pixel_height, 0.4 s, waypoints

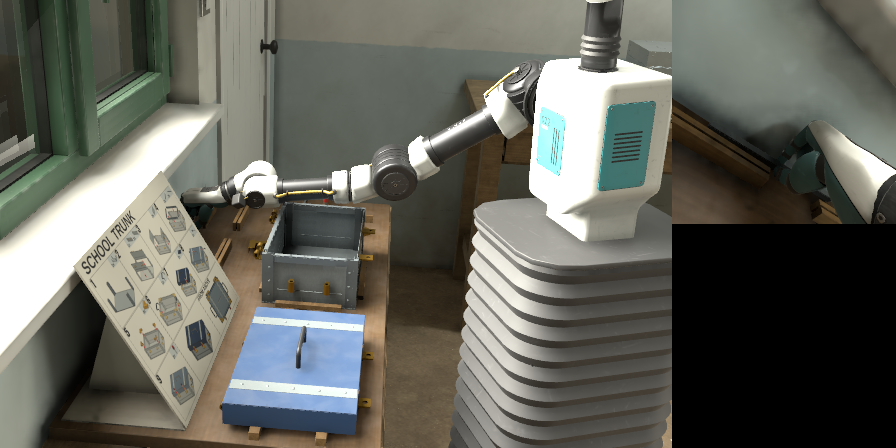R -324 717 1658, -42 91 4, -91 -42 7, 0, tips 15 38 124, 16 56 125, 6 45 63, -10 41 57, -22 41 51. Base. Camera 765, 2 38 92, 100 -4 0

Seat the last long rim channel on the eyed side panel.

R182228053499500501501t502518493i503482493m500500500r499501499l500500500 B500500500
